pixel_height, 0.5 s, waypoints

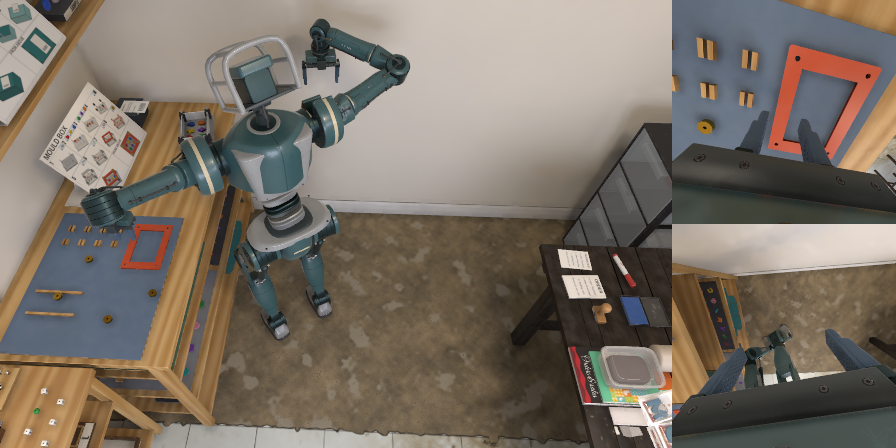R -59 1115 1497, -1 100 1, 99 1 12, 110. L -740 1332 911, 0 100 -1, 100 0 -5, 42. Base. Camera 1402, 0 81 59, 100 0 0

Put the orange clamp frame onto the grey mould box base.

L130243021500499500500 B500500500
